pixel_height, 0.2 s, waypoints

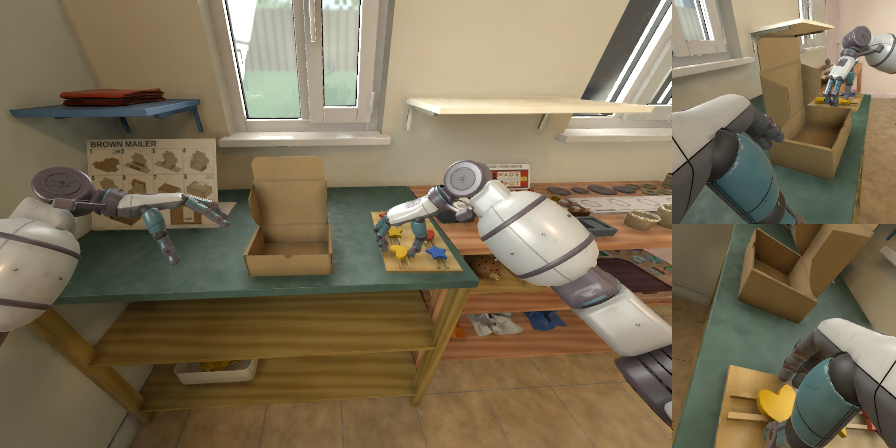R 178 414 523, 0 100 4, -93 -2 36, 56, tips 22 21 153, 30 96 154, 6 98 154. L -341 341 468, 53 84 -14, -66 31 -68, 116, tips 21 10 153, 30 -126 155, 6 -126 154. Base. Head -3 33. Camera 444, 0 54 84, 100 0 0

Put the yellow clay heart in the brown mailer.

R397247030500500500501t500499500i500500500m500498500 L198238103500500500499t500499500i500500500m500500500 E500501
